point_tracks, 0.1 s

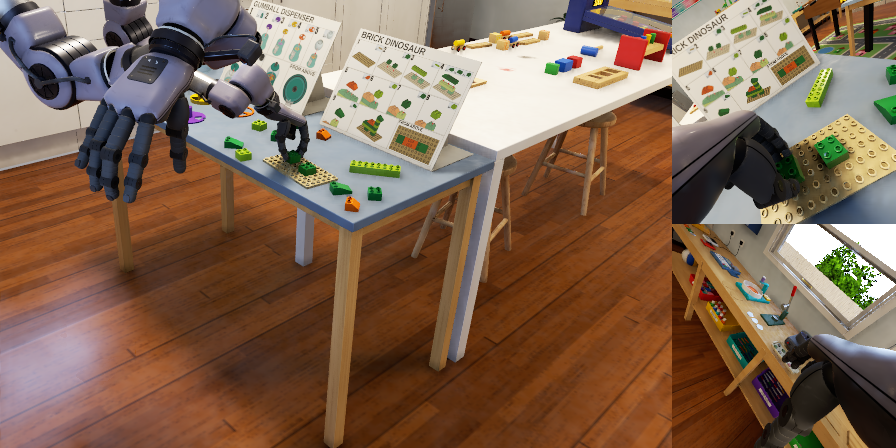R -215 -56 752, -15 91 38, -33 32 -89, 96, tips 15 -12 123, 26 105 124, 5 106 125, -16 106 122, -40 102 103. L -108 -179 1621, 1 91 42, -76 28 -58, 26, tips 15 -24 124, 22 -64 126, 5 -65 125, -12 -43 56, -28 -40 51. Base. Camera 677, 6 -87 -49
0: (155.9, 72.7, 0.706)
1: (178.5, 163.4, 0.804)
2: (120.3, 188.6, 0.701)
3: (0.015, -0.012, 0.123)
4: (0.026, 0.105, 0.124)
5: (0.005, 0.106, 0.125)
6: (-0.016, 0.106, 0.122)
7: (-0.040, 0.102, 0.103)
10: (290.4, 105.5, 1.571)
11: (284.9, 154.3, 1.608)
12: (299.5, 150.4, 1.635)
13: (0.015, -0.024, 0.124)
14: (0.022, -0.064, 0.126)
15: (0.005, -0.065, 0.125)
16: (-0.012, -0.043, 0.056)
17: (-0.028, -0.040, 0.051)
base: (0.000, 0.000, 0.000)

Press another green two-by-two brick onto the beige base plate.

0: (155.8, 72.6, 0.706)
1: (178.5, 163.4, 0.803)
2: (120.2, 188.6, 0.700)
10: (290.1, 106.6, 1.571)
11: (287.6, 154.8, 1.612)
12: (297.5, 152.0, 1.630)
13: (0.018, -0.051, 0.116)
14: (0.021, -0.050, 0.121)
15: (0.005, -0.054, 0.121)
17: (-0.027, -0.040, 0.051)
